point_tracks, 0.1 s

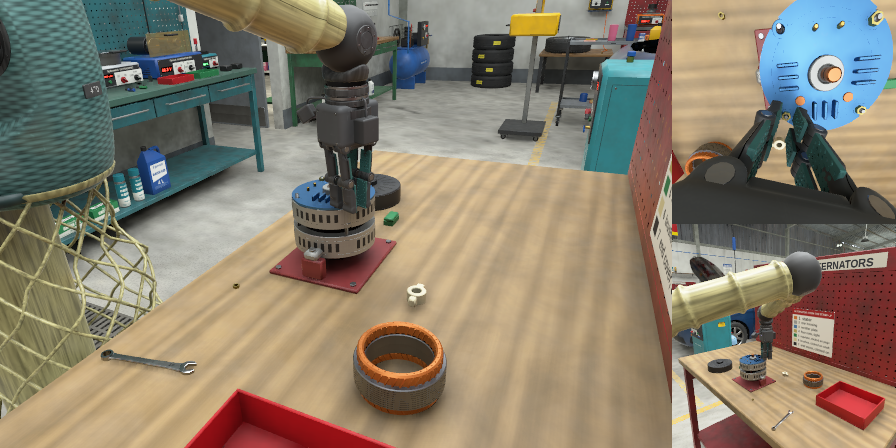R 22 -44 739, 4 90 43, 74 -31 60, 17. Camera 424, -4 -90 -42
0: (346.7, 119.3, 0.688)
1: (340.3, 198.6, 0.728)
2: (357.4, 192.0, 0.750)

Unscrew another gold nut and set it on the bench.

0: (343.8, 121.1, 0.684)
1: (335.0, 198.9, 0.731)
2: (357.7, 195.5, 0.740)
